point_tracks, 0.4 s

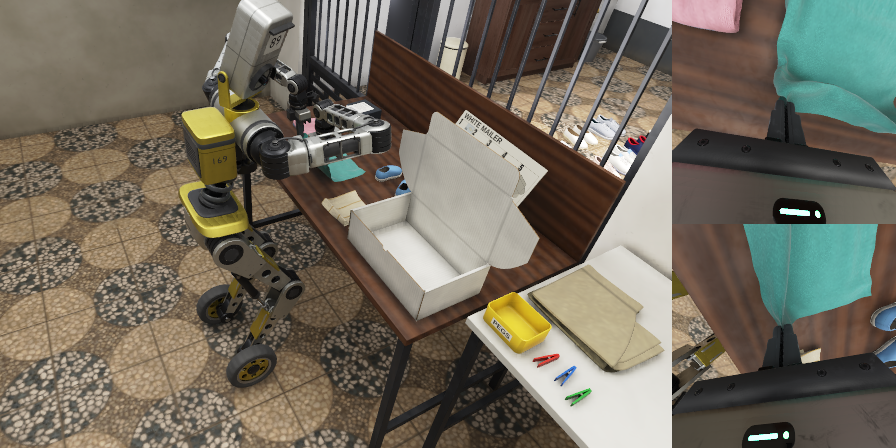R -38 -229 1739, 0 73 68, 87 -34 35, 2. L -140 -353 1872, 0 73 68, 49 59 -64, 2. Base. Camera 1824, 8 -76 -64
0: (323.9, 131.6, 1.657)
1: (322.0, 160.9, 1.735)
2: (327.3, 159.1, 1.743)
10: (297.6, 105.5, 1.790)
11: (300.6, 134.3, 1.865)
12: (298.1, 131.7, 1.879)
base: (0.000, 0.000, 0.000)

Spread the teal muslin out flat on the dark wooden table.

0: (315.4, 141.9, 1.666)
1: (312.9, 170.8, 1.742)
2: (317.9, 169.3, 1.750)
10: (289.7, 115.1, 1.800)
11: (291.8, 143.7, 1.873)
12: (289.6, 141.2, 1.886)
